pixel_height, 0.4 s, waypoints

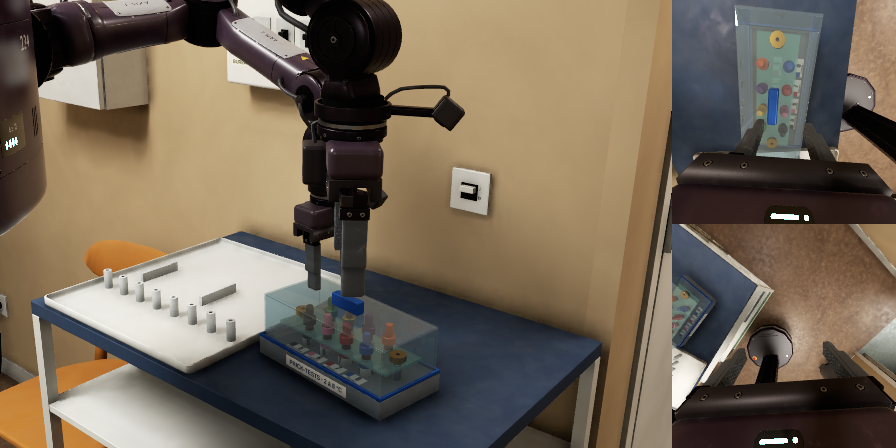R 17 265 699, 0 100 0, 5 0 -100, 110. L 1 453 1119, 1 100 0, -73 1 -68, 57. Base. Camera 620, 1 31 95, 100 -2 0

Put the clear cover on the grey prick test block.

R346257355500500500500 L306258195500500500503 B500500500
